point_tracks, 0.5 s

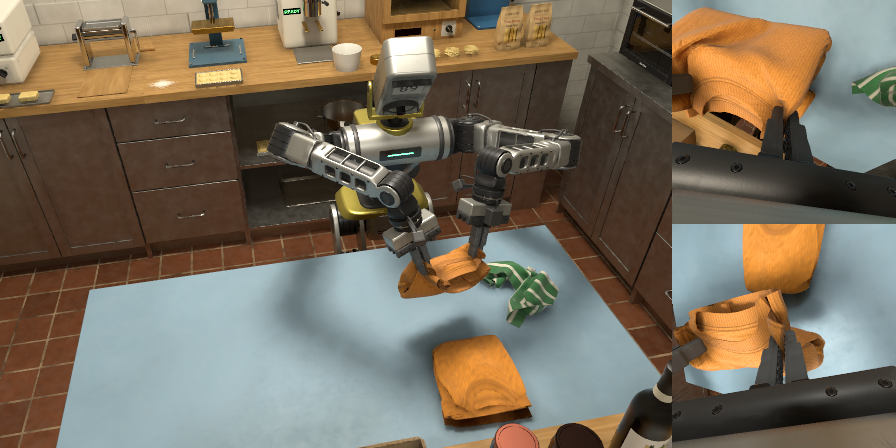R 196 96 1271, 36 80 48, -85 50 -19, 5. L 317 62 1310, -12 94 32, 91 -2 41, 4. Base. Camera 1932, -2 -79 -62
0: (407.3, 223.0, 1.213)
1: (428.3, 263.5, 1.273)
2: (419.1, 269.2, 1.269)
10: (485.2, 200.0, 1.271)
11: (478.7, 249.9, 1.315)
12: (470.0, 250.4, 1.305)
base: (0.000, 0.000, 0.000)

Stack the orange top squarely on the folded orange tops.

0: (412.4, 223.9, 1.210)
1: (433.5, 267.7, 1.260)
2: (423.6, 272.4, 1.258)
10: (498.0, 208.6, 1.244)
11: (488.4, 259.6, 1.285)
12: (480.4, 259.1, 1.279)
